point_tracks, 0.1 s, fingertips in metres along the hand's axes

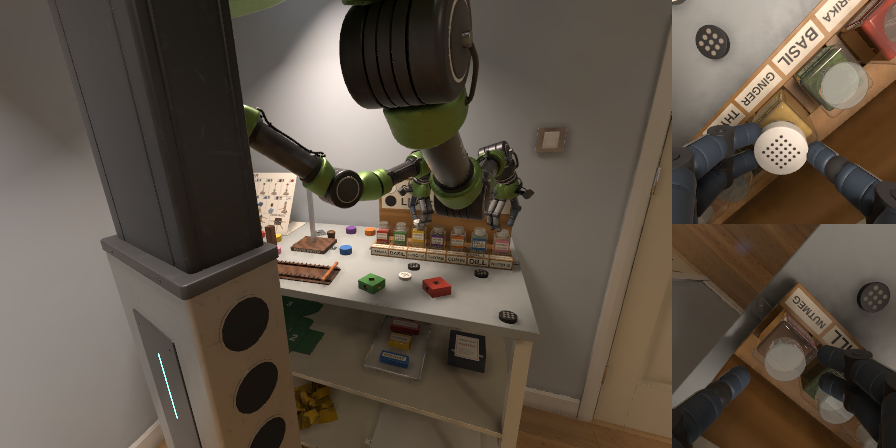R 541 1 997, 6 95 31, -90 19 -39, 51, tips 0 -35 146, 12 33 147, -12 34 147. L 297 -14 1102, 7 95 31, -29 -28 92, 33, tips 0 25 145, 12 -25 147, -12 -26 146. Base. Camera 478, -6 -95 -31
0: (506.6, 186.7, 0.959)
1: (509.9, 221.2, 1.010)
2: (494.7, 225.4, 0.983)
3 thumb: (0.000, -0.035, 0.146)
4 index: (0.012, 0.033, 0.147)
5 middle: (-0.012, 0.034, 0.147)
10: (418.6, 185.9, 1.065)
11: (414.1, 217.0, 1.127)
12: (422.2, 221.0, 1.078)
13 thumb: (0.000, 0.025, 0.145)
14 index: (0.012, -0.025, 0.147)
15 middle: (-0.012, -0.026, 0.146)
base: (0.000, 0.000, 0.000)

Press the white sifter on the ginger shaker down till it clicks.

0: (506.5, 186.8, 0.959)
1: (509.9, 221.2, 1.011)
2: (494.6, 225.4, 0.983)
10: (418.5, 185.6, 1.065)
11: (415.3, 217.2, 1.120)
12: (421.1, 220.1, 1.084)
13 thumb: (0.000, 0.020, 0.143)
14 index: (0.012, -0.021, 0.146)
15 middle: (-0.012, -0.022, 0.145)
